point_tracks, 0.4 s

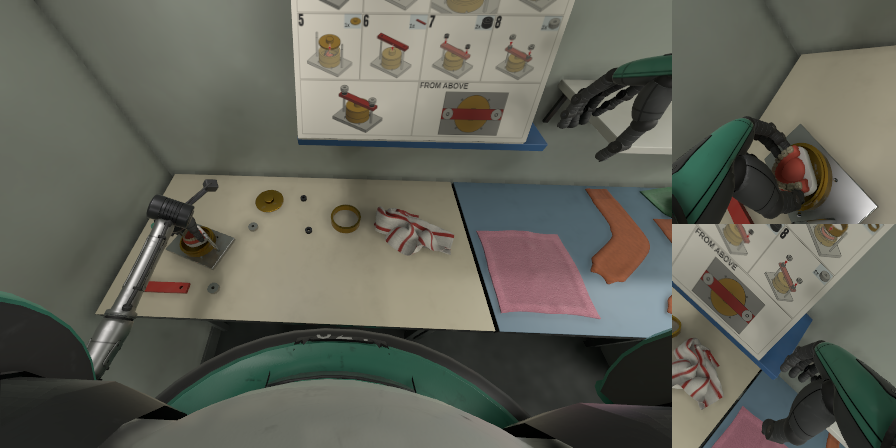R 394 -140 378, -1 55 83, -14 -83 54, 65, tips 15 7 124, 21 86 126, 4 86 125, -13 87 122, -28 89 109. L -406 24 678, -1 55 83, 84 46 -30, 51, tips 15 -13 124, 24 -80 125, 6 -77 125, -10 -42 56, -22 -42 51. Base. Head 2 55. Camera 1431, 0 -55 -83
0: (676.9, 45.0, 0.278)
1: (605.9, 152.2, 0.355)
2: (567.7, 118.3, 0.401)
3: (0.015, 0.007, 0.124)
4: (0.021, 0.086, 0.126)
5: (0.004, 0.086, 0.125)
6: (-0.013, 0.087, 0.122)
7: (-0.028, 0.089, 0.109)
10: (166.2, 205.5, 0.577)
11: (199.3, 237.5, 0.667)
12: (182.9, 225.7, 0.688)
13: (0.015, -0.013, 0.124)
14: (0.024, -0.080, 0.125)
15: (0.006, -0.077, 0.125)
16: (-0.010, -0.042, 0.056)
17: (-0.022, -0.042, 0.051)
base: (0.000, 0.000, 0.000)
head: (0.038, 0.967)

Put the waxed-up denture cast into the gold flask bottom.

0: (676.8, 45.0, 0.278)
1: (605.9, 152.2, 0.355)
2: (567.7, 118.4, 0.401)
3: (0.015, 0.006, 0.124)
7: (-0.028, 0.089, 0.110)
10: (168.9, 208.1, 0.589)
11: (199.3, 237.9, 0.681)
12: (186.5, 228.7, 0.698)
13: (0.016, -0.031, 0.121)
14: (0.023, -0.071, 0.124)
15: (0.006, -0.068, 0.123)
16: (-0.010, -0.042, 0.057)
